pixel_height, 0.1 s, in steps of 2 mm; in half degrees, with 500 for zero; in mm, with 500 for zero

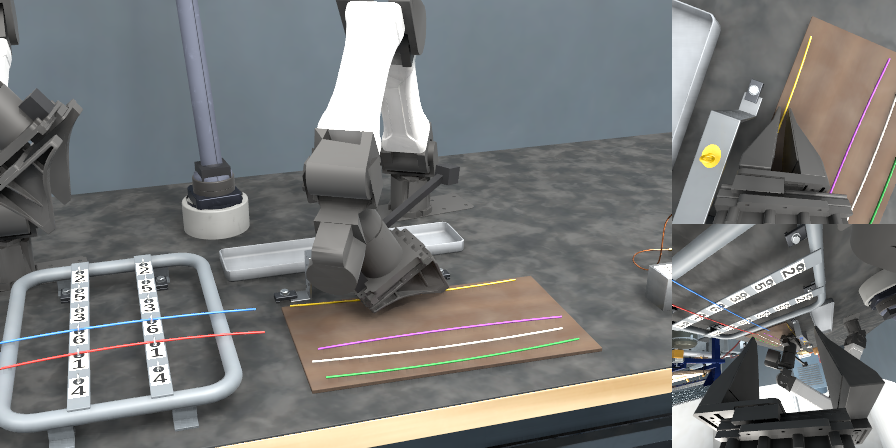R -341 384 958, 63 78 8, -4 -7 100, 75. L 123 507 996, 46 84 29, 42 8 -90, 10. Camera 1377, -1 39 92, 100 2 0

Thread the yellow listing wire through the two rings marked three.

R052208496 L438281435500500500492
